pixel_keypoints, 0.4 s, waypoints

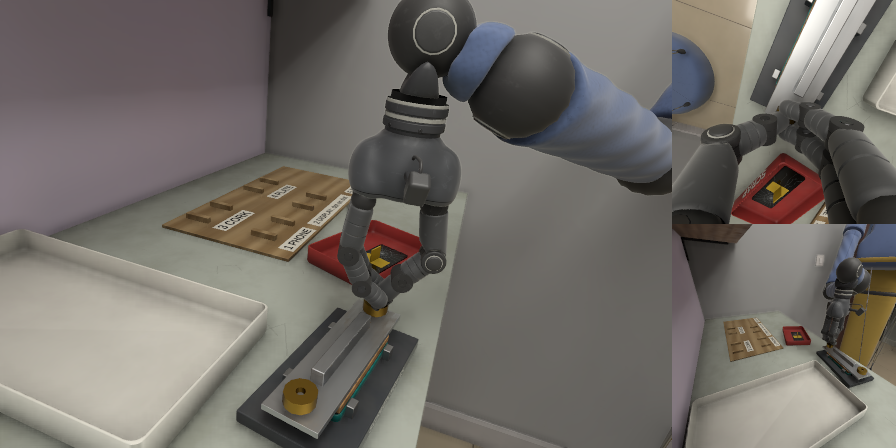R 53 71 479, -12 91 39, -99 -14 3, 0, tips 0 -5 175, 15 4 177, -15 4 177. Base. Camera 318, 11 -92 -39

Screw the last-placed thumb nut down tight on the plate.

R562455500550609486537596514t500511496i500491496m500491496
